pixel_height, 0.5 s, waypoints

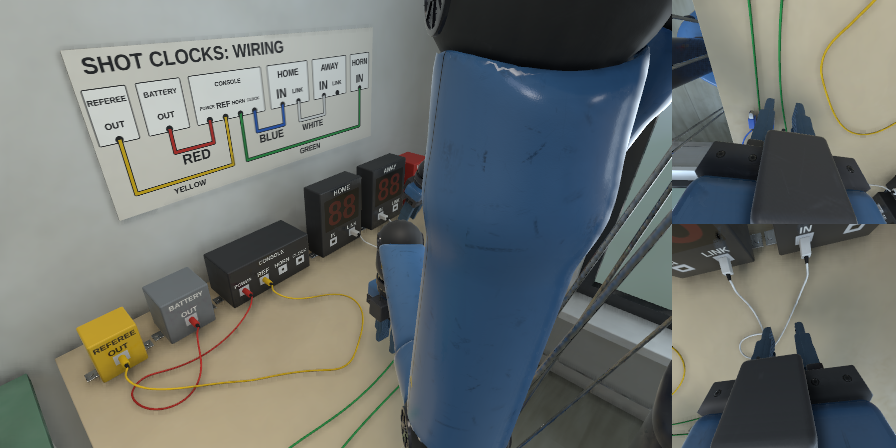R 195 529 975, -27 93 26, 71 0 71, 31. L 90 565 537, -4 100 -2, -60 -1 80, 28. Base. Camera 640, -1 49 87, 100 3 0

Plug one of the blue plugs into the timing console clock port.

R406215111 L409338065502485495500 B500500500
